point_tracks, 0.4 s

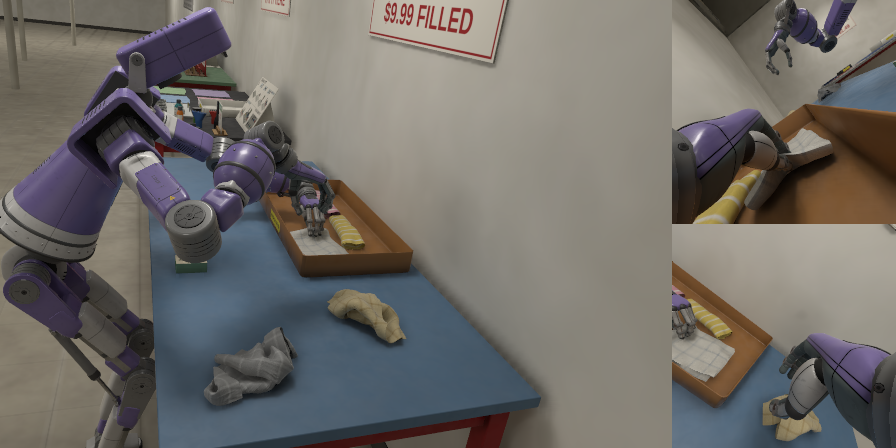R -64 -40 1318, 3 90 43, 92 -19 34, 41, tips 15 19 124, 21 75 125, 4 75 125, -12 75 122. L -79 27 1680, 8 97 -21, -33 22 92, 0, tips 14 -43 126, 21 -57 127, 3 -57 126, -13 -48 122. Base. Camera 694, 12 -92 -37
0: (306.5, 160.9, 1.266)
1: (297.5, 209.2, 1.308)
2: (320.7, 204.6, 1.328)
3: (0.015, 0.019, 0.124)
4: (0.021, 0.075, 0.125)
5: (0.004, 0.075, 0.125)
6: (-0.012, 0.075, 0.122)
10: (307.3, 195.0, 1.705)
11: (309.2, 232.3, 1.689)
12: (311.0, 230.9, 1.671)
13: (0.014, -0.043, 0.126)
14: (0.021, -0.057, 0.127)
15: (0.003, -0.057, 0.126)
16: (-0.013, -0.048, 0.122)
base: (0.000, 0.000, 0.000)

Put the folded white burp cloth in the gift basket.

0: (306.5, 160.9, 1.266)
1: (297.5, 209.2, 1.308)
2: (320.7, 204.7, 1.328)
4: (0.021, 0.076, 0.125)
10: (307.3, 195.1, 1.705)
11: (308.2, 233.0, 1.700)
12: (312.1, 230.1, 1.660)
13: (0.015, -0.027, 0.124)
14: (0.021, -0.066, 0.125)
15: (0.004, -0.066, 0.125)
16: (-0.012, -0.063, 0.122)
